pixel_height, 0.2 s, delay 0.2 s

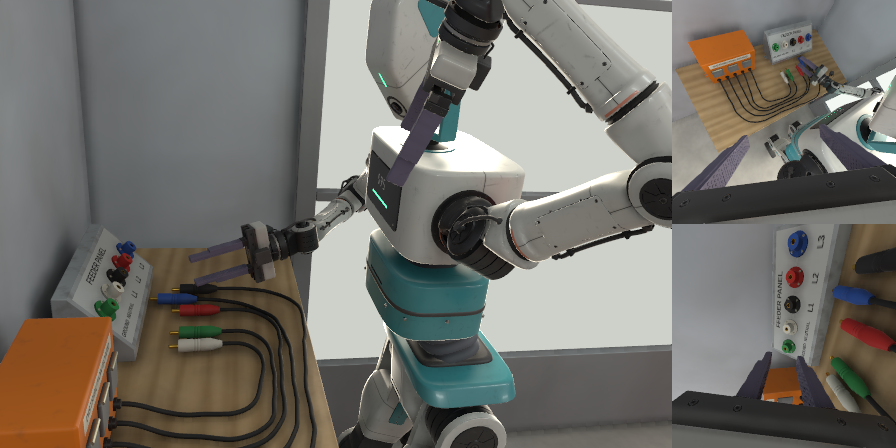R -257 603 1162, -88 18 -44, 22 98 -5, 45. L 112 200 794, -26 90 35, 19 -30 93, 128. Base. Camera 751, 3 38 93, 100 -8 0

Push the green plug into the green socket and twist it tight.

R194279129568497515500 L404146551 B500500500
